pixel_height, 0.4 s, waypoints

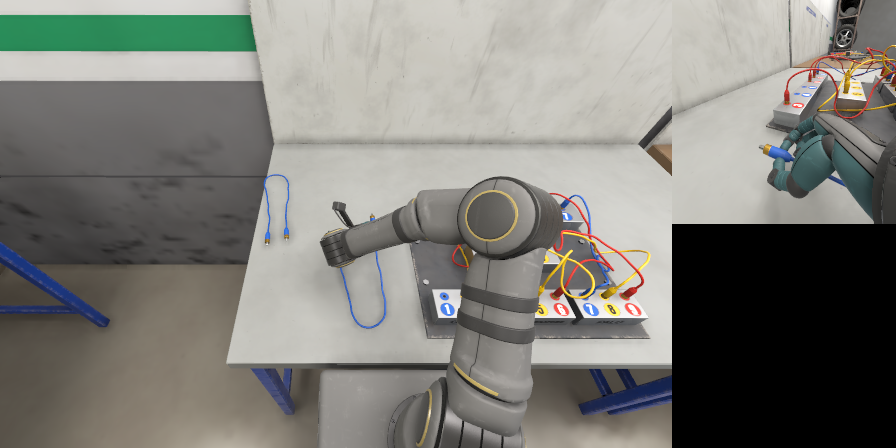R 97 602 504, -8 67 74, 99 0 10, 4, tips 14 26 90, 16 48 92, 6 38 56. Base. Head 0 50. Camera 651, 0 77 64, 100 0 0

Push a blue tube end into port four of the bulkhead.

R376215080494497499496t501506498i501495498m500500497 B500500500
